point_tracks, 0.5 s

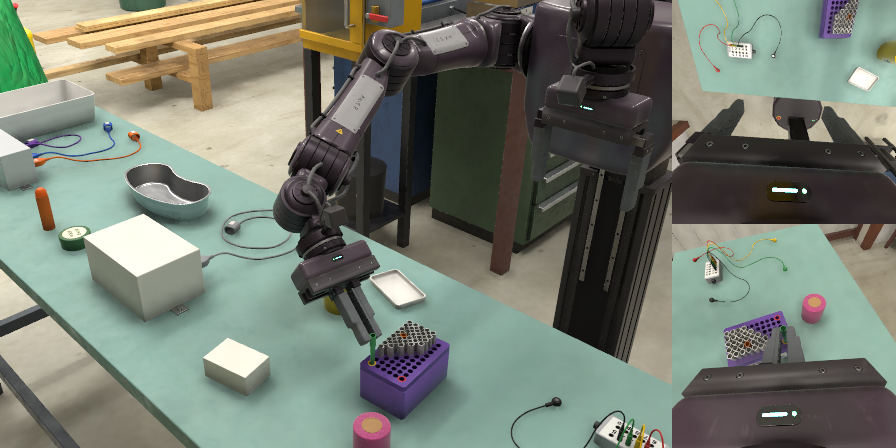R 43 148 931, 46 84 -28, -82 29 -49, 8. L 307 -49 859, 1 87 49, -70 -34 63, 110. Camera 687, -1 -87 -49
0: (326.2, 255.9, 0.965)
1: (374.8, 328.2, 0.938)
2: (358.3, 335.6, 0.925)
10: (597.8, 90.7, 0.801)
11: (535.0, 168.4, 0.900)
12: (631.5, 200.1, 0.819)

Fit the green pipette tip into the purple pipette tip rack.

0: (326.5, 263.5, 0.971)
1: (374.1, 335.7, 0.944)
2: (359.1, 342.7, 0.931)
10: (597.8, 90.6, 0.801)
11: (534.9, 168.3, 0.900)
12: (631.4, 200.0, 0.819)
